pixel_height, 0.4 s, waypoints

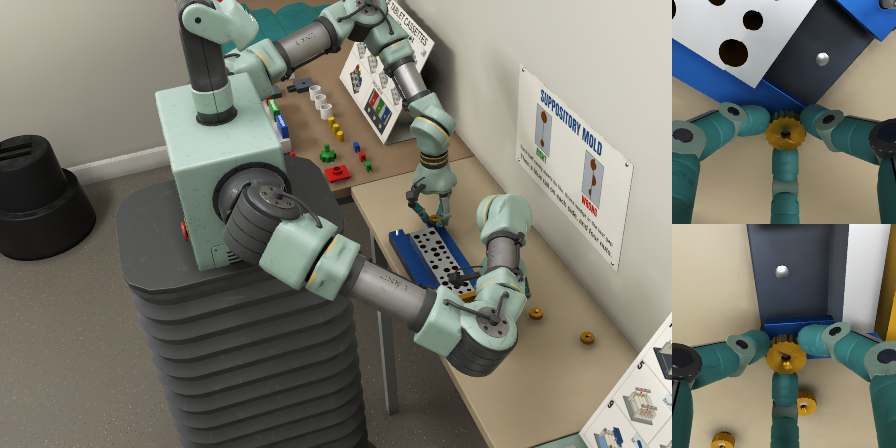R 208 1113 1120, 0 100 0, 31 0 95, 22, tips 0 -19 146, 19 8 146, -15 10 146. L 115 1114 1441, 0 100 0, -99 0 14, 21, tips 0 20 147, 16 -9 147, -15 -8 146. Base. Camera 1164, -6 61 79, 100 10 0

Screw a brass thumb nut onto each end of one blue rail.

R499311056499411499506t500497500i501503500m497501500 L435214056500411500506t500501500i503498500m497498500 B500500500
